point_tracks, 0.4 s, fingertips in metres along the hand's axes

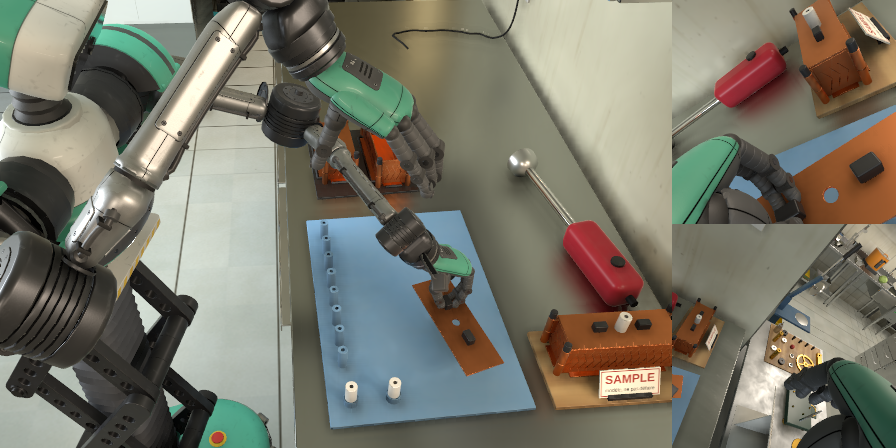R 39 -61 674, -1 73 68, 98 13 -12, 96, tips 15 -12 123, 21 106 124, 4 106 125, -13 107 122, -28 104 102. L 203 140 1165, -1 74 67, -92 25 -29, 8, tips 15 -36 124, 24 -59 125, 7 -59 125, -10 -41 57, -22 -41 52. Base. Camera 990, 1 -73 -68
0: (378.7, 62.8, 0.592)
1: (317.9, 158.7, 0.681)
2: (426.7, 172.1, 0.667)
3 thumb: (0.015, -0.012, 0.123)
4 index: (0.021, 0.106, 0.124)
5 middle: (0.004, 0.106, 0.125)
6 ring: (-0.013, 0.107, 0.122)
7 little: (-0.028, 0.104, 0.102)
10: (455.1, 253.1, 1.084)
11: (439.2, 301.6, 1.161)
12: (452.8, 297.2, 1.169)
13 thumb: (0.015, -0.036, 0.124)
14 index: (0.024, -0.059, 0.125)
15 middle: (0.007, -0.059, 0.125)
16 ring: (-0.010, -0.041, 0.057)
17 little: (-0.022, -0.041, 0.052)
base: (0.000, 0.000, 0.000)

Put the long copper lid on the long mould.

0: (378.2, 61.7, 0.593)
1: (317.6, 157.7, 0.682)
2: (426.2, 171.0, 0.668)
10: (438.0, 194.4, 1.152)
11: (426.7, 244.1, 1.228)
12: (436.1, 241.7, 1.233)
13 thumb: (0.017, -0.058, 0.115)
14 index: (0.022, -0.047, 0.120)
15 middle: (0.005, -0.047, 0.119)
16 ring: (-0.010, -0.044, 0.055)
17 little: (-0.021, -0.041, 0.052)
